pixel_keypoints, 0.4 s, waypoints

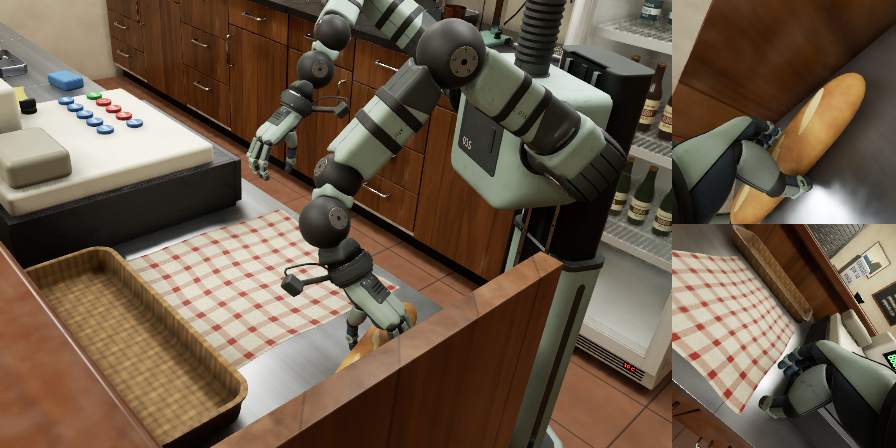R -112 -101 1196, -6 86 50, -76 29 -59, 41, tips 13 12 104, 18 66 105, 3 67 105, -10 67 102. L 55 183 894, -4 86 50, -86 -28 42, 54, tips 13 -7 104, 18 -73 105, 3 -73 105, -11 -74 102. Base. Camera 632, 7 -86 -51

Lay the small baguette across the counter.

R441329500454412501426425499t499500500i500500500m500500500r500500500 L542570495518663493554687498t500487500i500508500m500504500r500502500 B500500500
